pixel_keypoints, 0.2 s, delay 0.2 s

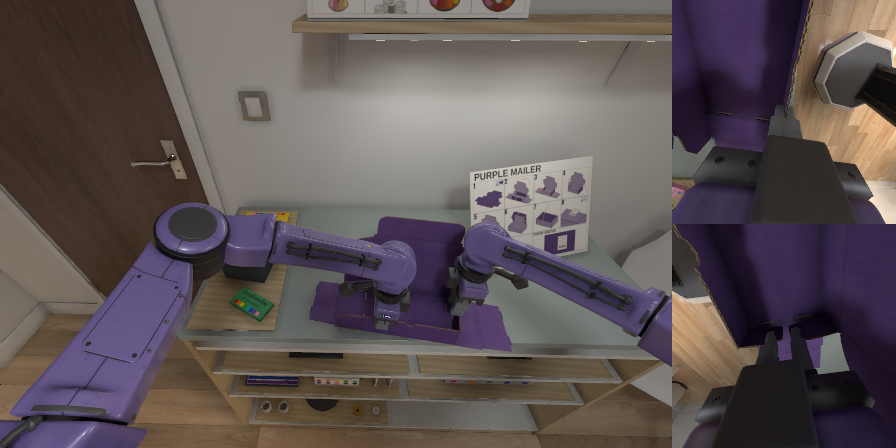R 290 195 664, 0 76 65, 17 -64 75, 22. L 108 231 647, 0 75 66, -17 65 -74, 3. Base. Head 14 41. Camera 1467, 0 -76 -65

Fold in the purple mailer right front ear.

R633573507620634502616608510 L551601505544651509545642500 B500500500
